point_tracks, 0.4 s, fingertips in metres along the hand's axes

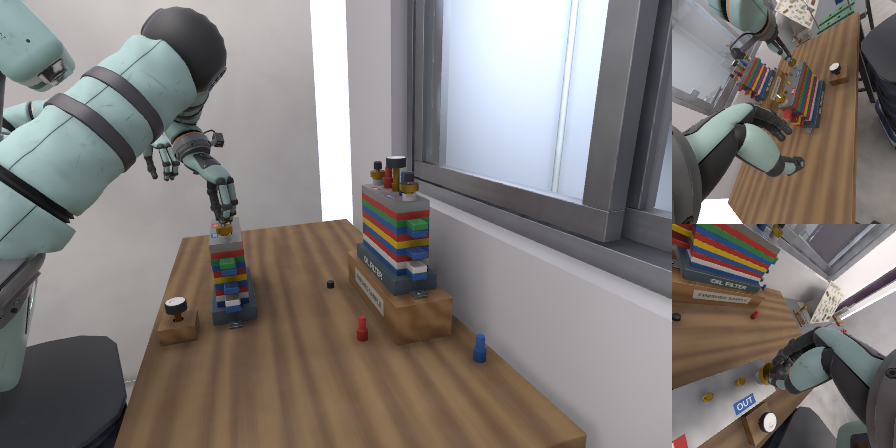R -202 -15 721, 5 95 29, 70 18 -69, 10, tips 12 27 104, 20 49 105, 5 49 105. L -404 -114 939, 5 96 28, -88 -9 46, 34, tips 13 -16 104, 20 -62 105, 5 -63 105. Base. Camera 1180, -5 -96 -28
0: (212.4, 146.7, 0.685)
1: (217.5, 213.3, 0.731)
2: (226.0, 216.1, 0.710)
3 thumb: (0.012, 0.027, 0.104)
4 index: (0.020, 0.049, 0.105)
5 middle: (0.005, 0.049, 0.105)
10: (151.8, 120.7, 0.905)
11: (152.9, 173.5, 0.951)
12: (169.0, 174.4, 0.926)
13 thumb: (0.013, -0.016, 0.104)
14 index: (0.020, -0.062, 0.105)
15 middle: (0.005, -0.063, 0.105)
base: (0.000, 0.000, 0.000)

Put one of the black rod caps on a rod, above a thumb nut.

0: (211.6, 141.4, 0.683)
1: (215.2, 208.1, 0.732)
2: (227.0, 211.7, 0.704)
3 thumb: (0.012, 0.021, 0.104)
4 index: (0.020, 0.057, 0.105)
5 middle: (0.005, 0.057, 0.105)
10: (152.0, 120.8, 0.905)
11: (153.0, 173.6, 0.951)
12: (169.1, 174.4, 0.926)
14 index: (0.020, -0.063, 0.105)
